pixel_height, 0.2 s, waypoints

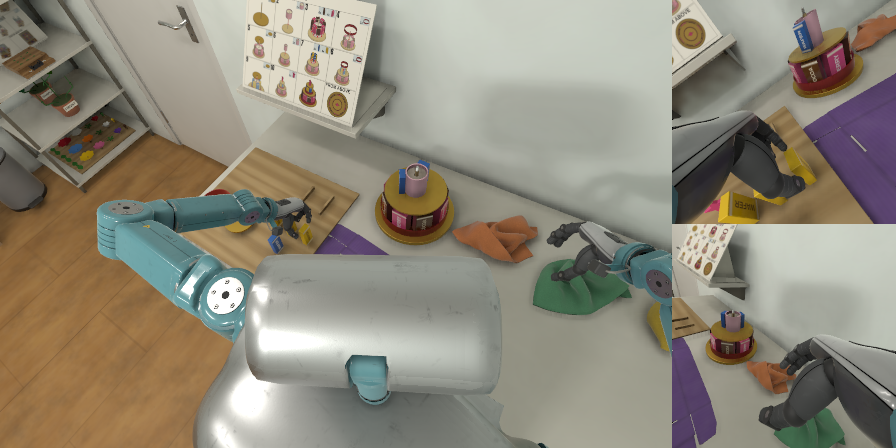R 346 697 356, -41 90 11, 25 0 97, 63, tips 15 8 124, 21 85 125, 4 86 125. L -209 909 608, 14 98 -10, -56 0 -83, 29, tips 15 -17 125, 15 -78 125, 6 -44 74. Base. Camera 990, -10 83 56, 99 12 0

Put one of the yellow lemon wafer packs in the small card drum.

R556257292500500500501t500500500i500500500m500500500 L301226081500500500490t500493500i500505500m500501500 B500500500
